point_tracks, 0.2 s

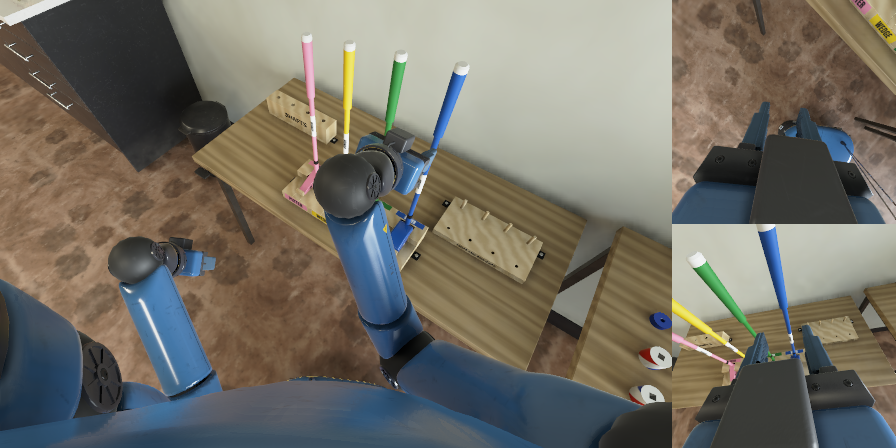R 130 -125 558, 53 -36 77, 80 51 -31, 50. L -308 86 749, 5 13 99, 99 10 -6, 40. Base. Camera 872, 0 -52 -85
0: (382.1, 165.0, 0.466)
1: (394.0, 139.7, 0.569)
2: (430.6, 158.0, 0.547)
10: (170.5, 260.1, 0.630)
11: (211.9, 262.4, 0.747)
12: (186.1, 259.7, 0.750)
base: (0.000, 0.000, 0.000)

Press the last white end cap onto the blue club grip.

0: (378.0, 178.6, 0.482)
1: (390.0, 152.1, 0.586)
2: (425.3, 170.4, 0.564)
10: (170.6, 260.1, 0.630)
11: (212.0, 262.4, 0.747)
12: (186.3, 259.7, 0.751)
